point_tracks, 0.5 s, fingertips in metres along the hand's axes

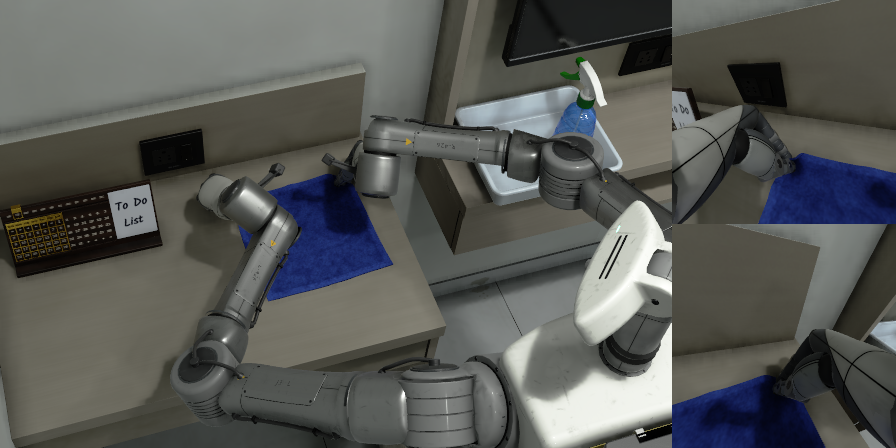R 11 -90 2057, -43 42 80, 35 -75 57, 0, tips 17 43 135, 18 56 136, 7 47 80, -11 43 72. L -192 -38 2004, 20 29 93, 83 46 -32, 0, tips 17 -41 135, 18 -57 136, 7 -47 80, -11 -43 71. Camera 1613, 5 -59 -80
0: (367.8, 148.9, 1.960)
1: (338.7, 181.1, 2.051)
2: (342.2, 173.8, 2.063)
3 thumb: (0.017, 0.043, 0.135)
4 index: (0.018, 0.056, 0.136)
5 middle: (0.007, 0.047, 0.080)
6 ring: (-0.011, 0.043, 0.072)
10: (216.2, 182.9, 1.892)
11: (239.7, 205.6, 2.001)
12: (231.4, 200.9, 2.007)
13 thumb: (0.017, -0.041, 0.135)
14 index: (0.018, -0.057, 0.136)
15 middle: (0.007, -0.047, 0.080)
16 ring: (-0.011, -0.043, 0.071)

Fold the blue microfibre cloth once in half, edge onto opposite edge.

0: (369.8, 145.3, 1.950)
1: (340.5, 179.2, 2.039)
2: (343.6, 171.8, 2.051)
3 thumb: (0.019, 0.064, 0.128)
4 index: (0.021, 0.038, 0.129)
5 middle: (0.007, 0.047, 0.076)
6 ring: (-0.011, 0.043, 0.069)
10: (216.0, 180.7, 1.880)
11: (239.8, 203.8, 1.989)
12: (231.6, 198.8, 1.996)
13 thumb: (0.021, -0.072, 0.121)
14 index: (0.024, -0.028, 0.122)
15 middle: (0.007, -0.047, 0.077)
16 ring: (-0.011, -0.043, 0.068)
